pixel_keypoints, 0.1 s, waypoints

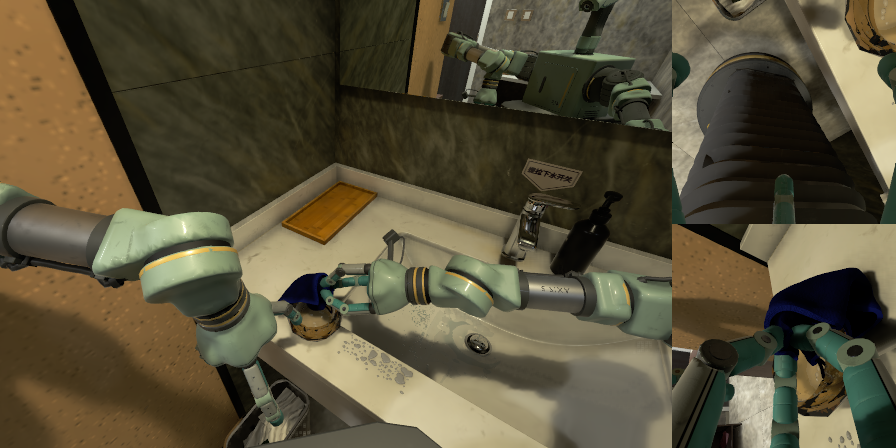R -12 115 550, -89 10 45, 33 82 47, 4, tips 0 -6 147, 9 8 147, -10 7 147. L -110 200 434, 9 71 70, 58 -61 54, 140, tips 0 78 147, 68 -39 147, -68 -39 146. Base. Head -10 36. Camera 503, 0 -81 -59

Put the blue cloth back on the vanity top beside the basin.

R555589501485570480499611519t500535472i461475458m540476459 L397642500459640497382777503t500499500i500499500m500500500 B500500499 E505501
